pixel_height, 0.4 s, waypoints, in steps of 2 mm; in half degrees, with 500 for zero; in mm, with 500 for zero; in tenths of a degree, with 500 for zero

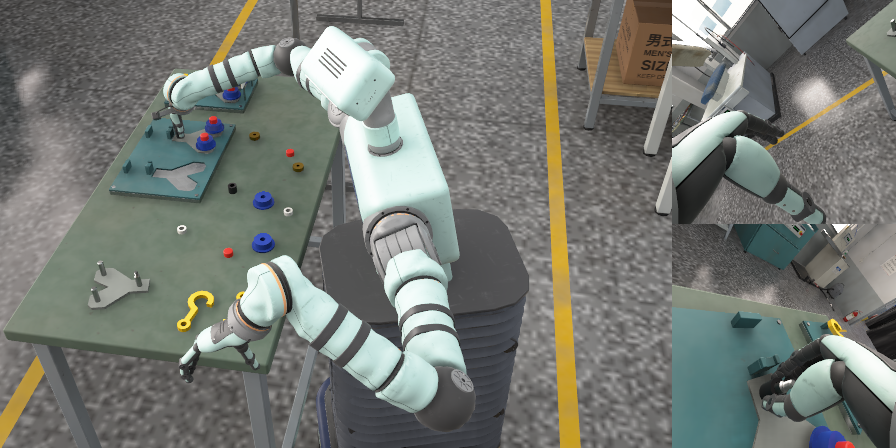R -453 1182 1733, 0 100 0, -37 0 93, 15, tips 13 24 105, 18 52 106, 4 50 106. L -195 934 728, 0 100 0, 99 0 12, 81, tips 13 10 103, 18 -89 104, 3 -89 105. Base. Camera 2022, -1 66 75, 100 2 0

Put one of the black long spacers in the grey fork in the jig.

R179130419500500500506t500497500i500503500m500504500 L221367544 B500500500
